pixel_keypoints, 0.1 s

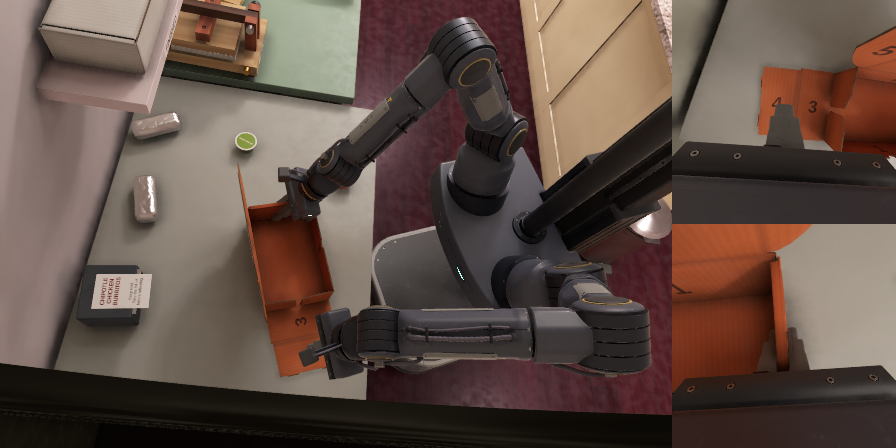R -139 -26 1103, -67 41 62, -22 -91 36, 8. L -40 237 893, -48 32 82, -24 -94 23, 0. Base. Camera 1027, 15 -40 -90

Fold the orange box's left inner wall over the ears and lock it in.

R470444502438484503437472500 L509674501 B500500500
